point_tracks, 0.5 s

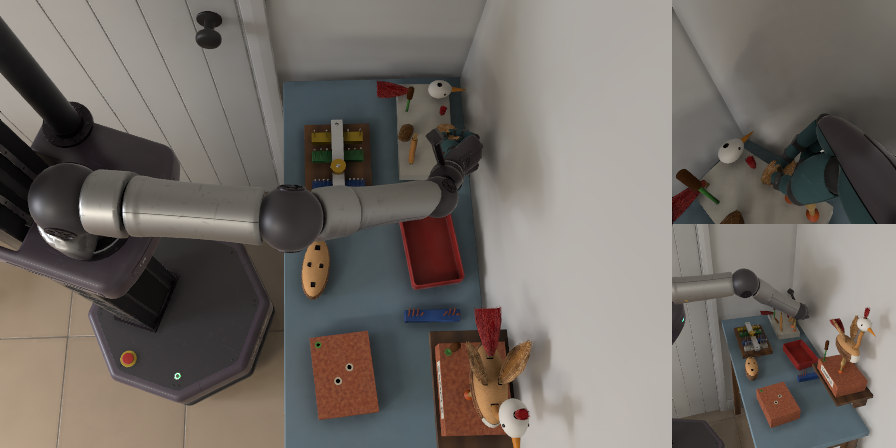R 240 -190 1387, -25 -44 86, 94 -32 11, 0, tips 15 38 124, 16 56 125, 6 44 71, -10 40 63, -21 40 57. Base. Camera 2178, 0 -31 -95
0: (471.4, 153.5, 1.283)
1: (442.9, 135.4, 1.386)
2: (451.6, 132.5, 1.388)
3: (0.015, 0.038, 0.124)
4: (0.016, 0.056, 0.125)
5: (0.006, 0.044, 0.071)
6: (-0.010, 0.040, 0.063)
7: (-0.021, 0.040, 0.057)
base: (0.000, 0.000, 0.000)

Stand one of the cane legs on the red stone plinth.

0: (474.1, 148.1, 1.259)
1: (445.0, 130.0, 1.361)
2: (453.8, 127.0, 1.363)
3: (0.016, 0.049, 0.121)
4: (0.018, 0.046, 0.121)
5: (0.006, 0.044, 0.066)
6: (-0.010, 0.041, 0.058)
7: (-0.021, 0.040, 0.053)
